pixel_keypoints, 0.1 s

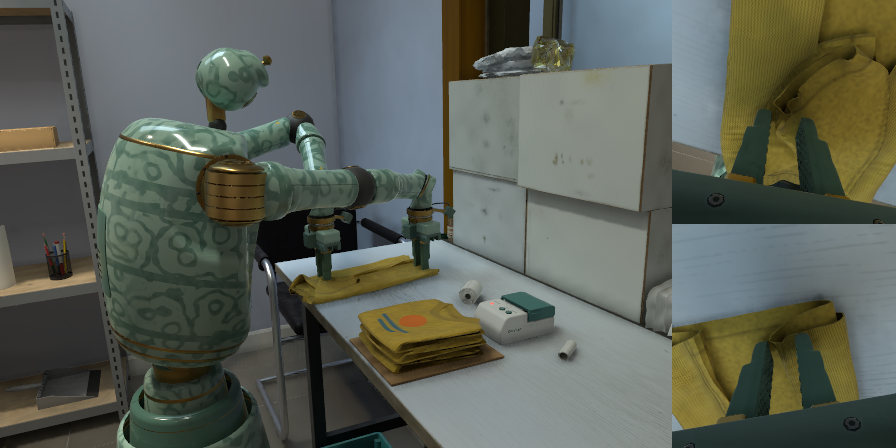R 228 105 1440, 6 97 24, 48 19 -86, 20. L -30 127 1373, 5 97 24, 47 19 -86, 22. Base. Camera 1228, -6 -97 -24

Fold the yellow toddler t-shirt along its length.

R582492502578553502587559502 L485505503491576503484569503 B500500500
